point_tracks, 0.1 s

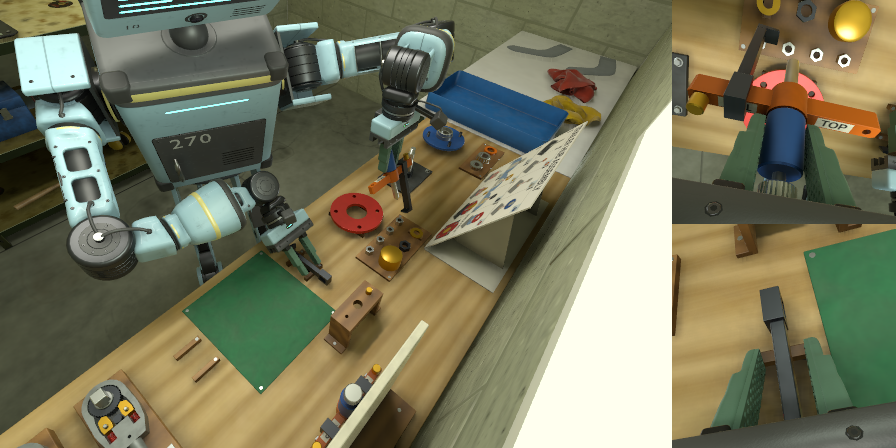R -62 96 813, 51 83 22, -65 54 -54, 32. L 118 -139 782, -4 68 73, -67 53 -52, 30. Base. Camera 701, 7 -66 -75
0: (280.5, 221.2, 0.787)
1: (315.9, 257.3, 0.827)
2: (300.5, 270.7, 0.799)
10: (396.5, 112.8, 0.694)
11: (380.8, 166.2, 0.769)
12: (393.9, 156.6, 0.795)
base: (0.000, 0.000, 0.000)

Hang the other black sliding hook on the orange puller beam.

0: (280.3, 221.0, 0.788)
1: (311.1, 261.0, 0.819)
2: (305.2, 266.2, 0.808)
10: (396.3, 111.4, 0.692)
11: (384.9, 162.2, 0.775)
12: (390.1, 158.3, 0.785)
